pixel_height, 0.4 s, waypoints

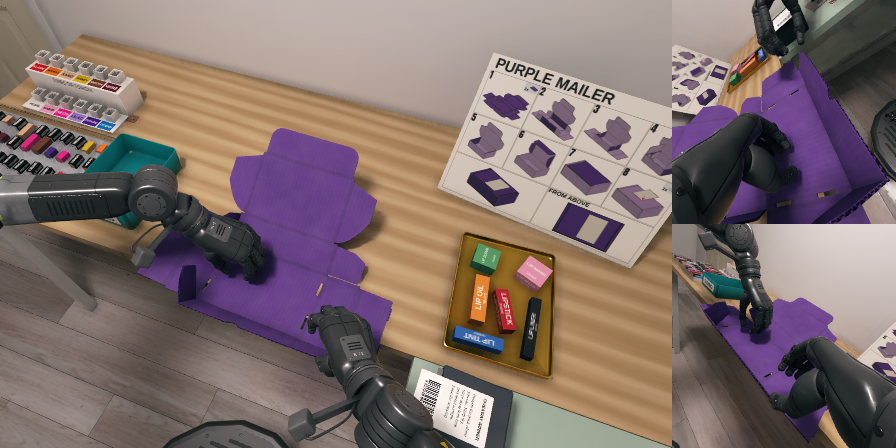R -17 673 225, -32 91 25, -15 -31 94, 33, tips 15 23 124, 21 71 125, 4 71 125, -12 72 121, -28 73 109. L -178 720 381, 0 100 0, -98 0 19, 26, tips 15 -26 124, 21 -67 126, 4 -67 125, -12 -68 122, -28 -70 109. Base. Camera 754, 1 83 56, 100 -2 0

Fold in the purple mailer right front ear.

R314343055500509500501t500500500i500499500m500500500r500500500l500500500 L238279002500500500499t500500500i500500500m500500500r500500500l500500500 B500500500
